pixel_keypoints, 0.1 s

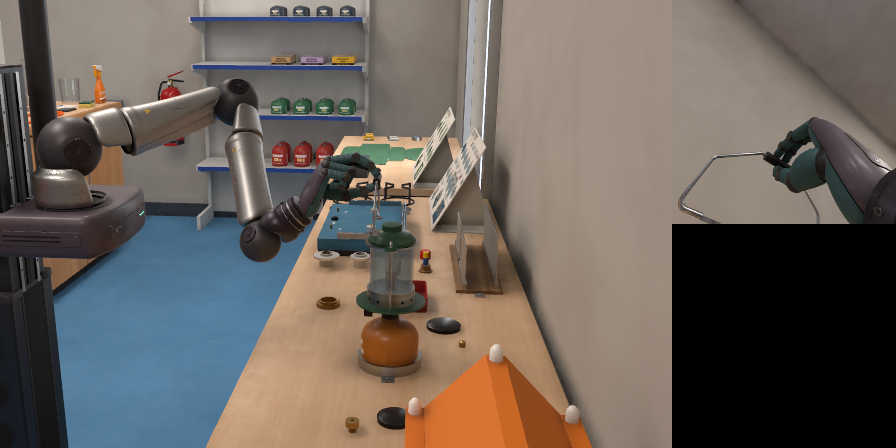R 65 -83 1329, 99 -1 -11, -3 -97 -26, 9, tips 14 32 125, 23 56 126, 6 56 125, -10 43 56, -22 42 50. Base. Camera 632, 0 -96 -27

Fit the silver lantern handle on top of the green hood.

R481435500548441498547424500t501514496i499494498m500493497r500499500l501500500 B500500500
